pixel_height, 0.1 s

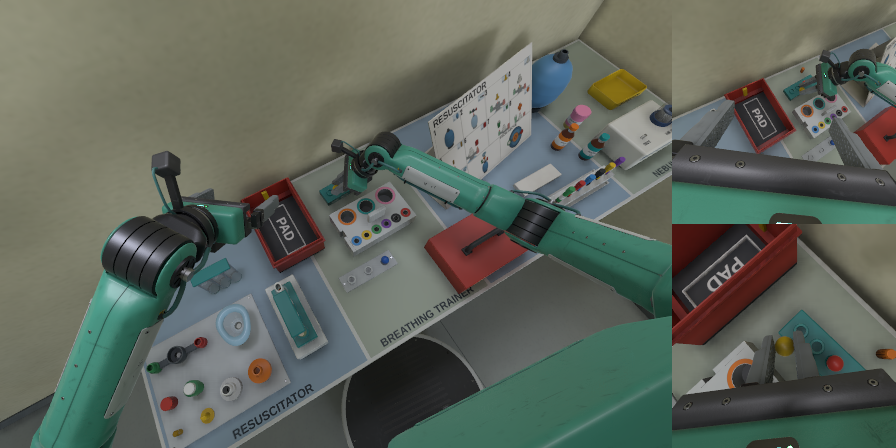R -37 797 477, -57 82 3, 5 0 100, 22. L -188 473 264, 17 68 71, 98 -7 -18, 110. Base. Camera 895, -4 91 41, 100 5 0

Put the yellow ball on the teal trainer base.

R332183085501500500496 L239198422 B500500500
